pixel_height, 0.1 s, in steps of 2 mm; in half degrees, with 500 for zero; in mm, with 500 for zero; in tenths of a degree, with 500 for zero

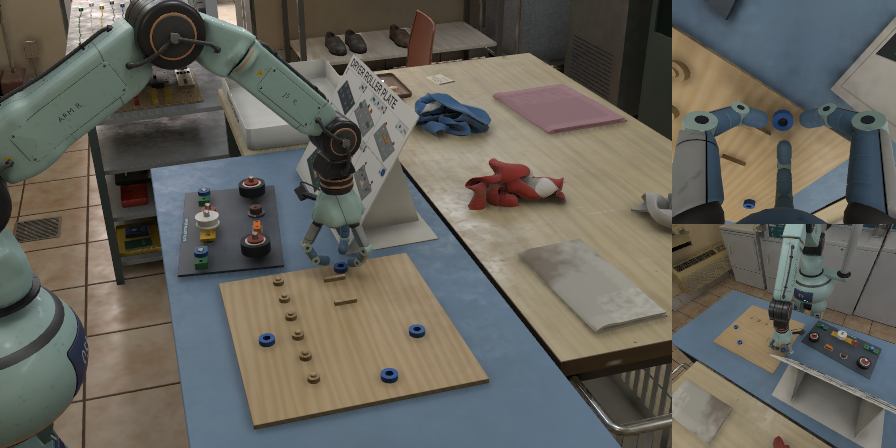R -27 798 1358, 0 100 0, 95 0 33, 39, tips 0 -28 132, 23 14 132, -24 14 133. Base. Camera 1685, -2 47 88, 100 4 0

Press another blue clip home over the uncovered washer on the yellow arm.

R339262442t500500500i500500500m500500500 B500500500
